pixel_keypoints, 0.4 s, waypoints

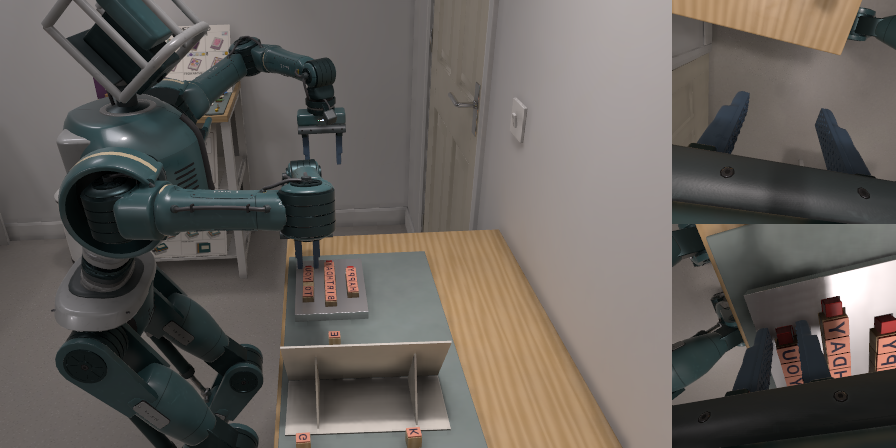R -61 84 1321, 2 88 48, 100 -4 2, 24. L -31 -156 1454, 3 88 48, -100 5 -2, 64. Base. Camera 751, -3 -88 -48

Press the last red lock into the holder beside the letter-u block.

R464457486447533485485530488 L484331500
